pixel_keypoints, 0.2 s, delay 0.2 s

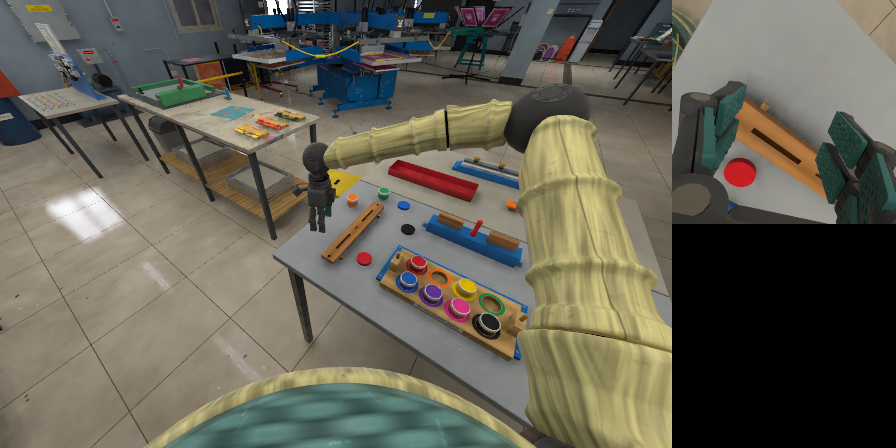R -51 -14 808, 0 73 68, 23 -67 71, 72. Base. Head -4 43. Camera 679, 0 -73 -69

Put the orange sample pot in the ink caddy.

R497432590493484588502462577 B500500500 E500500
